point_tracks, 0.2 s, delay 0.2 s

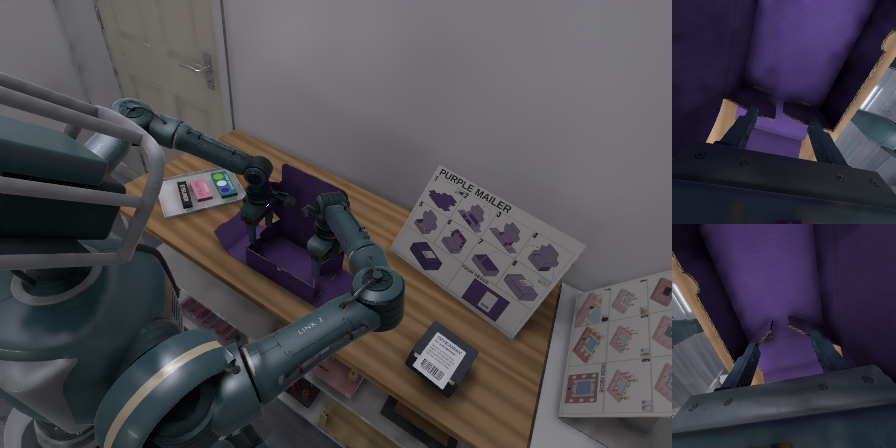R -32 109 969, -10 72 68, 54 -53 65, 70. L -217 20 1035, -11 73 68, -44 58 -69, 70. Base. Camera 821, 10 -73 -68
0: (327.1, 231.9, 0.887)
1: (313.5, 273.7, 0.940)
2: (332.4, 253.4, 0.998)
10: (258.6, 197.7, 0.953)
11: (250.7, 239.4, 1.004)
12: (268.7, 220.9, 1.066)
base: (0.000, 0.000, 0.000)

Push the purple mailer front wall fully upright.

0: (326.8, 234.2, 0.893)
1: (313.1, 275.7, 0.946)
2: (331.9, 255.5, 1.004)
10: (260.1, 202.5, 0.961)
11: (251.6, 243.0, 1.013)
12: (271.0, 225.1, 1.073)
